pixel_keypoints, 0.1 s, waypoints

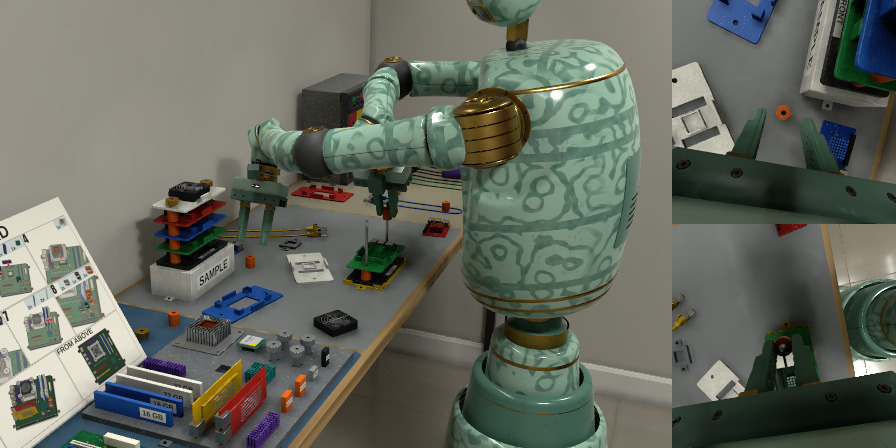R 106 -30 1773, 14 75 65, 92 14 -36, 19. L -175 29 1781, -16 99 -3, -92 -14 37, 41. Base. Camera 698, 1 -94 -34

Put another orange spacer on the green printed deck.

R543445510541509509555513510 L424459502403539502428546502 B500500500
